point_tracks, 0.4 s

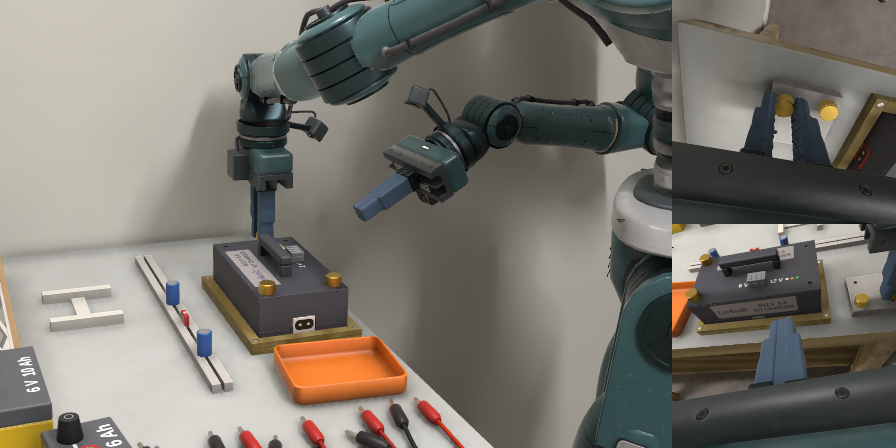R 38 -19 1230, -79 55 -26, -48 -29 83, 0. L -99 9 1334, -3 95 31, 37 30 -88, 16. Base. Camera 451, 3 -95 -30
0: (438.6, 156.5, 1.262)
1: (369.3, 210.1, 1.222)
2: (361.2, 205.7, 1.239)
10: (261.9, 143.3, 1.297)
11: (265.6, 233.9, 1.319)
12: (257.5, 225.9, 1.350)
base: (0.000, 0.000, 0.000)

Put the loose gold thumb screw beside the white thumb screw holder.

0: (438.6, 156.4, 1.262)
1: (369.4, 210.0, 1.222)
2: (361.2, 205.6, 1.239)
10: (261.9, 150.5, 1.300)
11: (264.7, 239.8, 1.325)
12: (258.3, 233.4, 1.350)
